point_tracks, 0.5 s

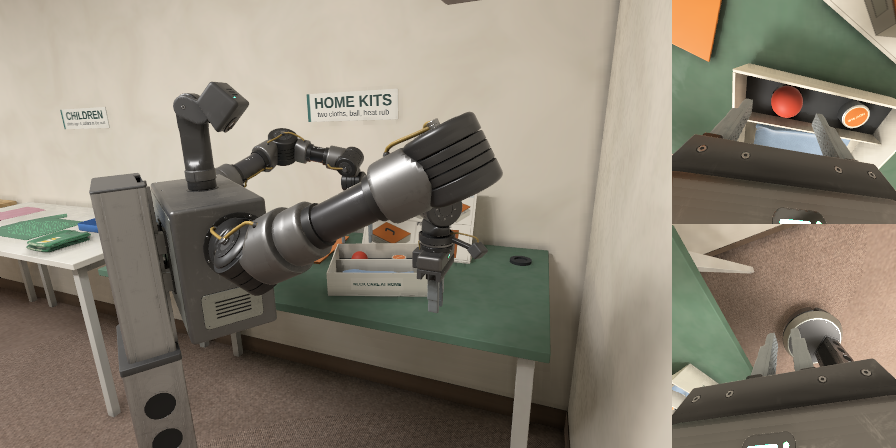R 205 162 859, 5 96 29, -47 28 -84, 20. L 74 53 1495, 6 96 29, 99 -2 -15, 85. Base. Camera 594, -5 -96 -29
0: (435.6, 247.1, 0.825)
1: (437.2, 297.9, 0.876)
2: (431.9, 306.4, 0.842)
10: (354.3, 205.4, 1.460)
11: (370.5, 237.8, 1.487)
12: (341.3, 238.1, 1.502)
base: (0.000, 0.000, 0.000)

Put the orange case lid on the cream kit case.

0: (435.3, 246.9, 0.826)
1: (436.9, 297.7, 0.877)
2: (431.7, 306.1, 0.843)
10: (332.7, 197.3, 1.549)
11: (348.1, 228.5, 1.570)
12: (321.3, 228.0, 1.596)
